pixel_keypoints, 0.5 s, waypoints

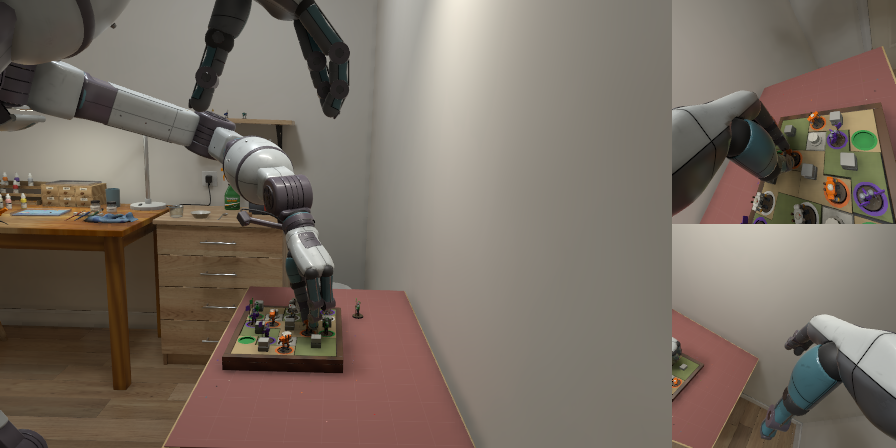R -76 -137 513, -3 98 19, 100 3 1, 119, tips 21 -14 152, 30 130 154, 6 130 155. L -47 175 882, 3 99 15, -54 -11 84, 0, tips 22 -43 153, 24 -72 155, 9 -54 86. Base. Camera 1181, 3 -98 -19

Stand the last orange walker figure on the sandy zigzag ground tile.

R430140500 L468544508469635505477640499t500501500i500499500m500500501 B500500500
